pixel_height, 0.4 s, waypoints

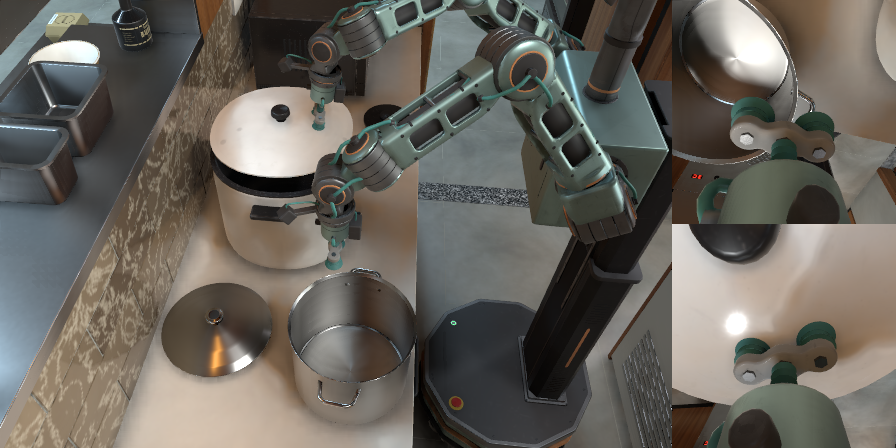R -38 806 1048, -13 99 0, -4 0 100, 0. L 0 848 696, 0 100 0, 11 0 99, 40. Camera 1123, 0 74 67, 100 0 0

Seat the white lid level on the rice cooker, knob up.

R317128309499500502500 L335252276
